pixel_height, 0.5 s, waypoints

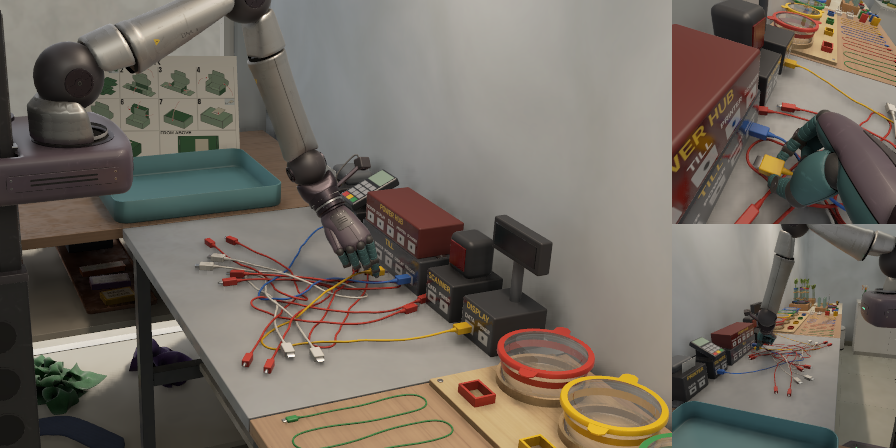R 98 763 1749, 39 91 15, 36 -1 -93, 9, tips 15 29 125, 16 61 126, 7 45 64, -10 43 56, -22 42 51. Base. Camera 799, 1 36 93, 100 -4 0

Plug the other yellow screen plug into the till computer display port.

R373268034500500500491t501510498i501491497m500500500r500500500l500500500 B500500500
